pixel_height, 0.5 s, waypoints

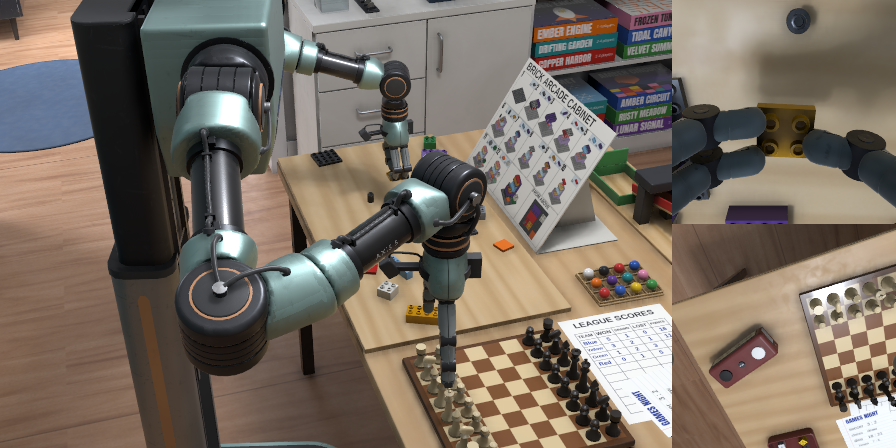R 114 782 930, 0 100 0, 0 0 100, 126, tips 0 -75 146, 12 74 147, -12 74 147. L 100 1029 1809, 0 100 1, -25 -1 97, 19, tips 0 18 129, 12 -17 131, -12 -17 130. Base. Camera 1107, -2 54 84, 100 3 0

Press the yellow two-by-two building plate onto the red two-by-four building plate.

R441337325500500500500 L419190095499491500485t500497498i500503499m500503499 B500500500
